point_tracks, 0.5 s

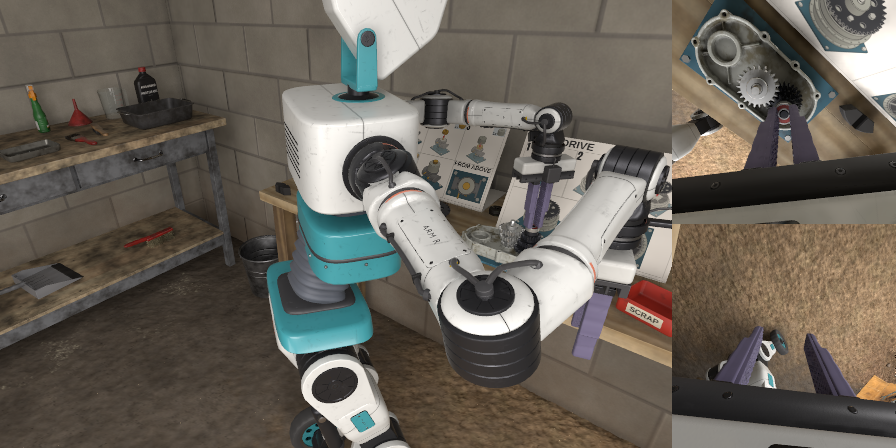R 370 166 662, 3 88 47, -41 44 -80, 58. L 490 -5 1095, 4 89 46, 99 -9 10, 15. Base. Camera 1460, -3 -88 -47
0: (601.3, 266.4, 0.606)
1: (580.2, 317.5, 0.693)
2: (582.1, 350.6, 0.631)
10: (541.1, 175.8, 1.039)
11: (539.1, 220.3, 1.097)
12: (525.7, 221.6, 1.093)
base: (0.000, 0.000, 0.000)

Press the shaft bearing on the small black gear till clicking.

0: (601.4, 266.5, 0.606)
1: (580.3, 317.5, 0.693)
2: (582.2, 350.7, 0.631)
10: (540.0, 181.8, 1.046)
11: (538.0, 225.7, 1.104)
12: (524.7, 227.0, 1.100)
